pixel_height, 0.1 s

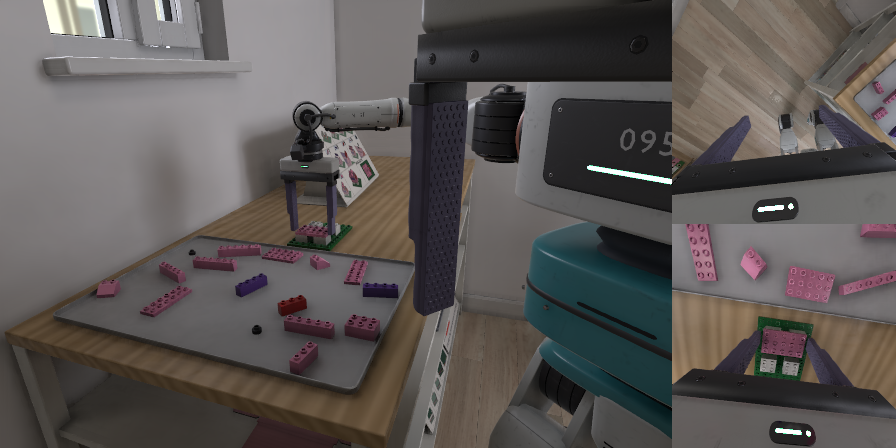R -67 342 936, 0 100 0, -93 0 36, 86. L 88 123 159, 0 100 0, -48 0 88, 128. Base. Camera 386, -1 34 94, 100 3 0

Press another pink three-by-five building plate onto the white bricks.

R306223057 L537352263 B500500500
